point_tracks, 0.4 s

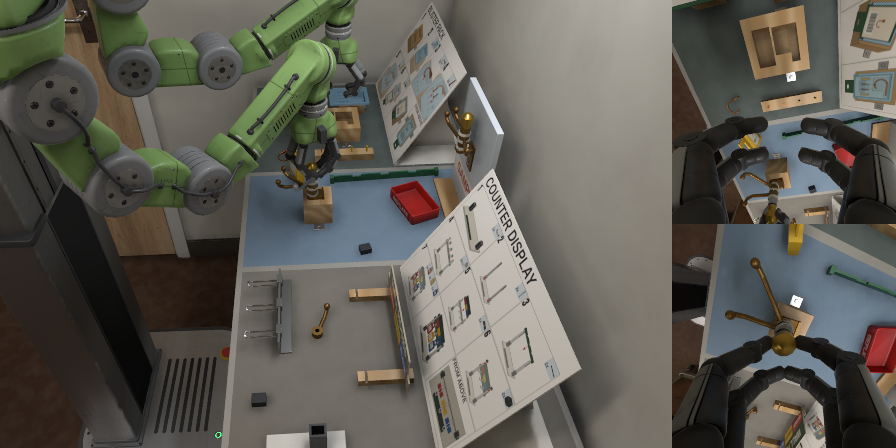R -47 -117 1199, 0 73 69, 90 -30 32, 21, tips 19 -18 145, 18 19 146, -18 6 141, -18 -6 141. L 4 -322 1354, -1 73 69, 99 11 -11, 31, tips 18 24 130, 18 -24 131, -18 -24 131, -18 24 131. Base. Camera 887, 0 -73 -69
0: (312.1, 122.2, 1.117)
1: (305.0, 171.7, 1.193)
2: (322.2, 166.7, 1.206)
3: (0.019, -0.018, 0.145)
4: (0.018, 0.019, 0.146)
5: (-0.018, 0.006, 0.141)
6: (-0.018, -0.006, 0.141)
10: (337.2, 46.0, 1.271)
11: (347.2, 93.1, 1.351)
12: (326.5, 91.4, 1.356)
13: (0.018, 0.024, 0.130)
14: (0.018, -0.024, 0.131)
15: (-0.018, -0.024, 0.131)
16: (-0.018, 0.024, 0.131)
base: (0.000, 0.000, 0.000)

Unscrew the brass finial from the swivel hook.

0: (316.5, 119.3, 1.123)
1: (315.4, 169.6, 1.197)
2: (320.0, 162.7, 1.215)
3: (0.018, -0.009, 0.143)
4: (0.018, 0.005, 0.142)
5: (-0.018, 0.005, 0.142)
6: (-0.018, -0.005, 0.142)
10: (337.1, 46.0, 1.271)
11: (347.2, 93.1, 1.351)
12: (326.4, 91.3, 1.356)
13: (0.018, 0.023, 0.130)
